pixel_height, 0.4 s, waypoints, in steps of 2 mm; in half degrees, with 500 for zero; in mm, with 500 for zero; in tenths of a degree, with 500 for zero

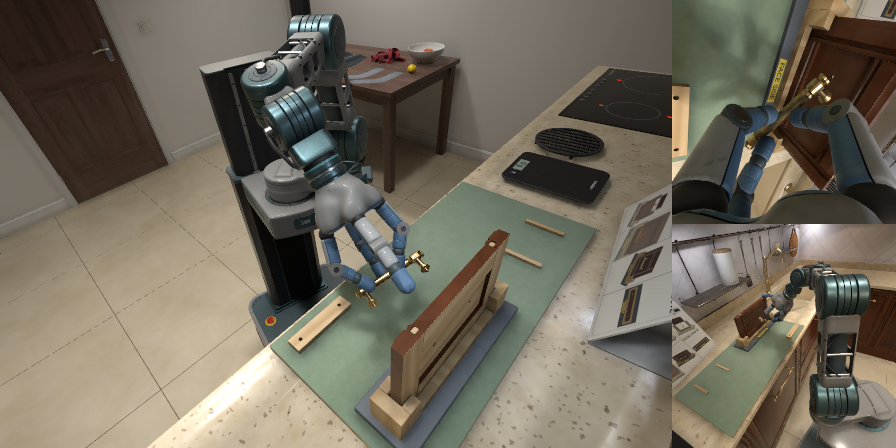R 35 401 369, 43 79 -43, 20 -55 -81, 122, tips 0 -23 162, 22 0 157, 0 118 142, -28 0 158. Base. Camera 1500, -6 63 77, 100 9 0

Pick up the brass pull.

R412287543482460525486t500521491i500500501m500500500
